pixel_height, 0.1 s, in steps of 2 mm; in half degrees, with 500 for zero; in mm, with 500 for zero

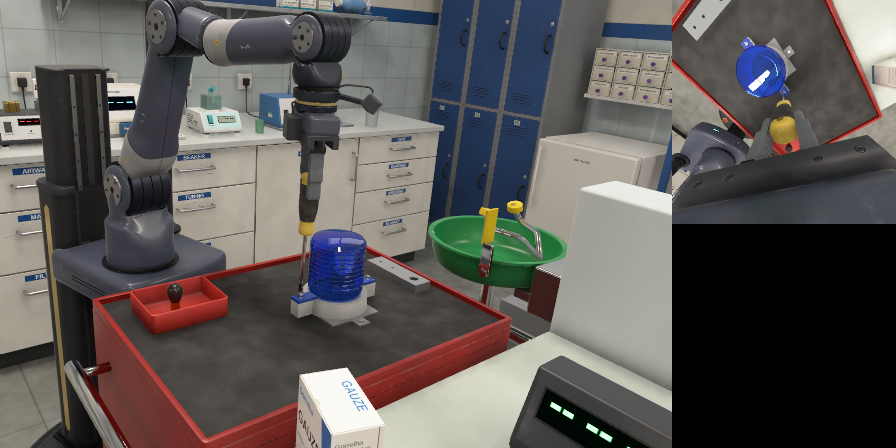R -24 243 871, -1 100 1, 30 1 -95, 31. Camera 1358, 2 33 95, 100 -7 0

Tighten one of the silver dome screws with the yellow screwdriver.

R309186558500444499491
